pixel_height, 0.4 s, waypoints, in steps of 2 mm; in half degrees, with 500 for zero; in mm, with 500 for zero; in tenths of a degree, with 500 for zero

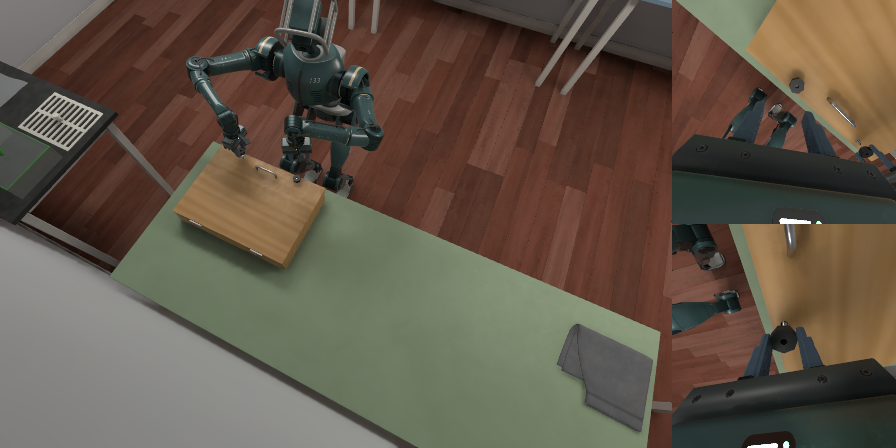R -445 1295 932, 0 100 -1, -44 0 -90, 34. L -165 1192 814, 0 100 2, -100 0 -4, 53. Base. Camera 2235, -1 91 40, 100 1 0

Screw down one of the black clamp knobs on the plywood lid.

R240151468500500501494 L299158522 B500500500
